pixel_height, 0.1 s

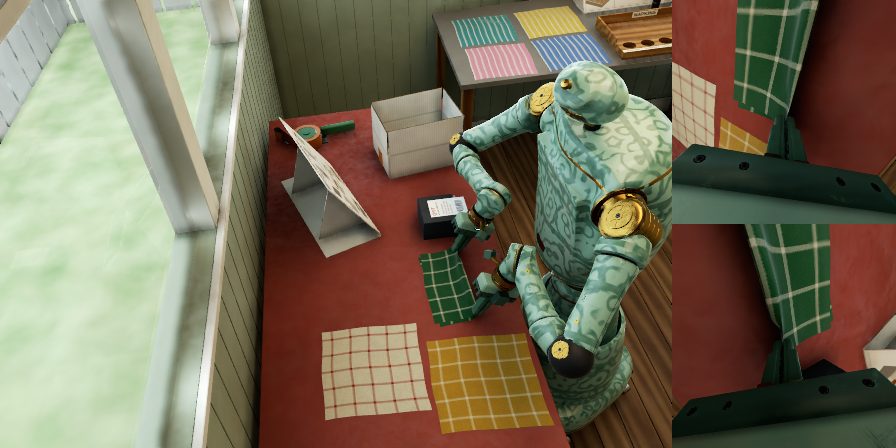R 219 1326 1218, -46 89 -3, -88 -46 -7, 2. L 242 1326 986, -46 89 -3, 88 46 8, 2. Base. Camera 1353, -8 70 71, 99 11 0

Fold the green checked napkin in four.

R459248019500499504498 L481310019499500504498 B500500500
